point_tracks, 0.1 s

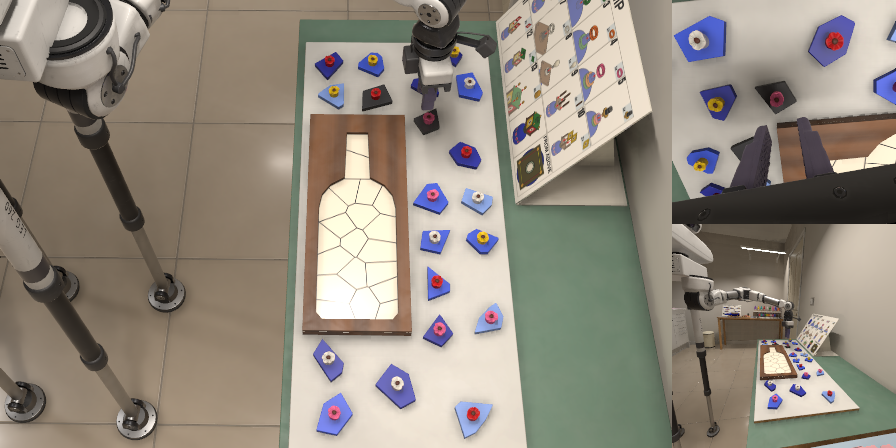R 154 -221 1450, 0 50 87, 12 86 -50, 28. Base. Camera 1246, 0 -50 -86
0: (432.1, 46.2, 1.346)
1: (422.5, 83.1, 1.462)
2: (427.3, 104.9, 1.438)
base: (0.000, 0.000, 0.000)

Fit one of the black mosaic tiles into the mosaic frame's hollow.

0: (433.6, 55.0, 1.379)
1: (423.6, 90.7, 1.494)
2: (430.3, 111.8, 1.471)
